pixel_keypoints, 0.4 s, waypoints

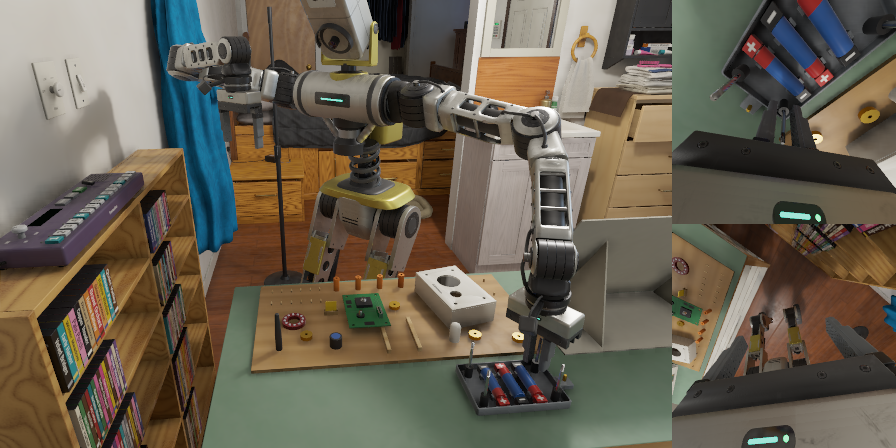R -234 -211 1091, 1 92 40, -78 -25 58, 110. L 360 242 782, 8 89 44, -58 -32 75, 19. Base. Camera 569, 0 -92 -40

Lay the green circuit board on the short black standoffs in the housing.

R402299500 L706545464686625466707641464 B500500500
